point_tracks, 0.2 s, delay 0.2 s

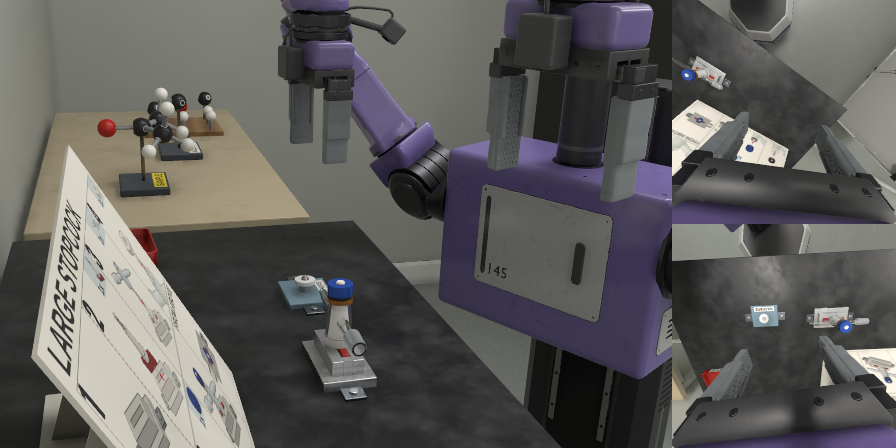R -22 -98 956, -3 95 32, 40 31 -86, 94. L 169 -44 609, -3 95 32, 63 27 -73, 94. Base. Camera 444, 3 -95 -32
0: (318.6, 39.7, 0.917)
1: (299.2, 131.7, 1.005)
2: (335.5, 152.7, 0.907)
10: (576.3, 3.5, 0.570)
11: (623.2, 183.3, 0.567)
12: (498.6, 150.9, 0.651)
base: (0.000, 0.000, 0.000)

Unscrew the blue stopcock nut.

0: (334.9, 91.4, 0.846)
1: (348.9, 186.2, 0.936)
2: (311.6, 213.8, 0.835)
10: (536.2, 128.1, 0.577)
11: (570.7, 309.9, 0.568)
12: (474.8, 256.1, 0.664)
